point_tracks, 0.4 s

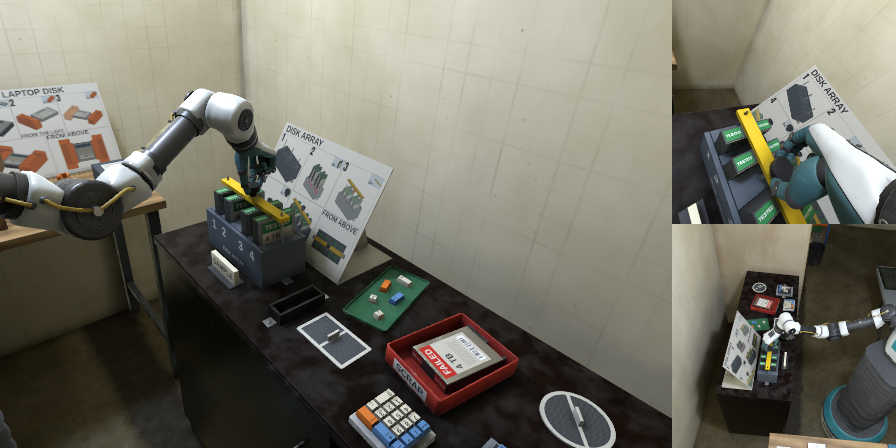R -199 -91 1048, -5 87 48, 28 -45 85, 28, tips 15 26 124, 24 69 125, 6 70 126, -10 40 64, -21 40 58. Base. Camera 638, 6 -87 -48
0: (248.6, 135.1, 0.990)
1: (246.1, 188.3, 1.028)
2: (255.1, 180.6, 1.068)
3: (0.015, 0.026, 0.124)
4: (0.024, 0.069, 0.125)
5: (0.006, 0.070, 0.126)
6: (-0.010, 0.040, 0.064)
7: (-0.021, 0.040, 0.058)
base: (0.000, 0.000, 0.000)

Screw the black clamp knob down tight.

0: (248.6, 135.1, 0.991)
1: (243.7, 185.2, 1.043)
2: (257.3, 183.6, 1.055)
3: (0.016, 0.042, 0.119)
4: (0.023, 0.059, 0.123)
5: (0.006, 0.059, 0.122)
6: (-0.010, 0.040, 0.060)
7: (-0.021, 0.040, 0.055)
